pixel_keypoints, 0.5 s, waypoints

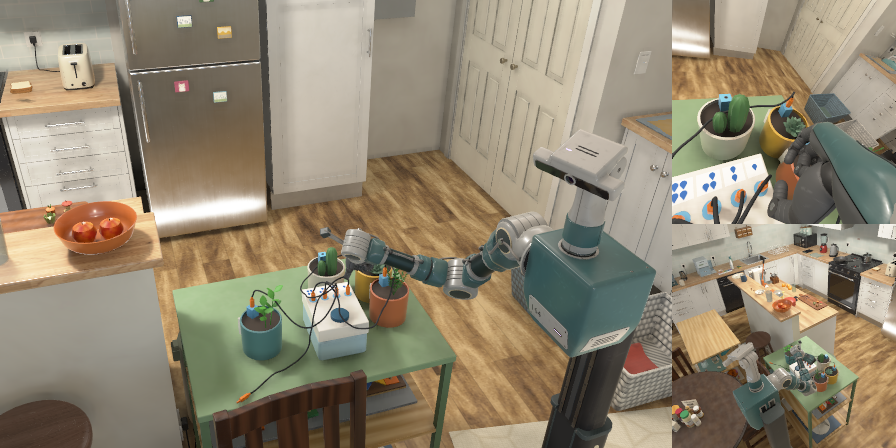R 46 150 1947, -22 76 61, 46 -47 76, 11, tips 17 28 106, 17 66 108, 6 43 74, -10 40 66, -22 39 60. Base. Camera 1374, 2 -84 -54

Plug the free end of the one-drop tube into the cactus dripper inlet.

R534520449520573446523561452t500500500i500500500m500500500r500500500l500501500
